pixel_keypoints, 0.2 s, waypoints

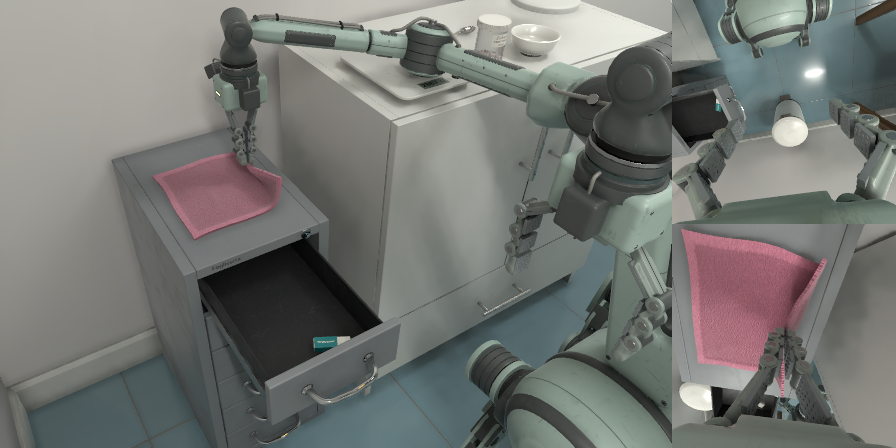R -174 -134 1107, -4 77 63, 84 -31 44, 2. L 222 82 561, -3 77 63, 54 54 -64, 116. Camera 1283, 2 -77 -63

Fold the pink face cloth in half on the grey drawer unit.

R404312500405400501412396499 L764478502785695501674561501
